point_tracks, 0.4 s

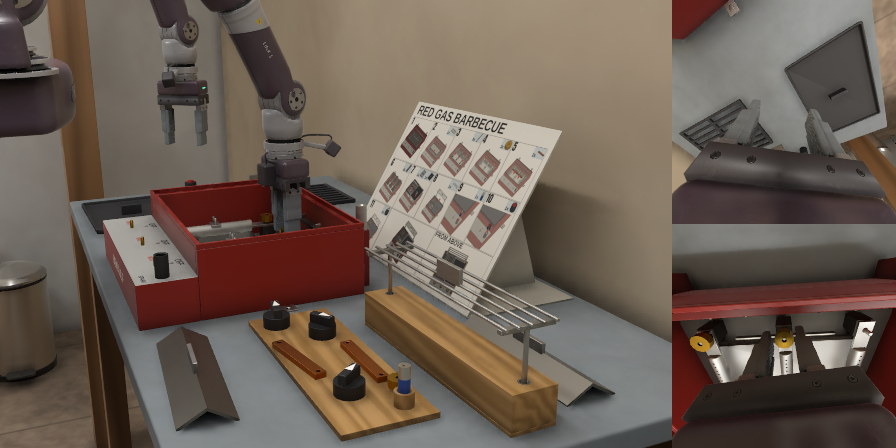R -86 3 1360, 2 96 26, 50 22 -84, 32. L -319 -181 1639, 1 97 26, -96 -6 28, 64. Base. Camera 439, -2 -96 -27
0: (283.6, 157.5, 1.328)
1: (279.6, 221.5, 1.381)
2: (292.7, 228.0, 1.338)
10: (181.2, 80.5, 1.608)
11: (166.9, 137.1, 1.651)
12: (202.7, 138.5, 1.627)
base: (0.000, 0.000, 0.000)

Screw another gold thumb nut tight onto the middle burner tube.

0: (283.4, 157.4, 1.327)
1: (286.8, 221.2, 1.381)
2: (284.9, 228.0, 1.338)
10: (181.2, 80.6, 1.608)
11: (167.0, 137.1, 1.651)
12: (202.8, 138.5, 1.627)
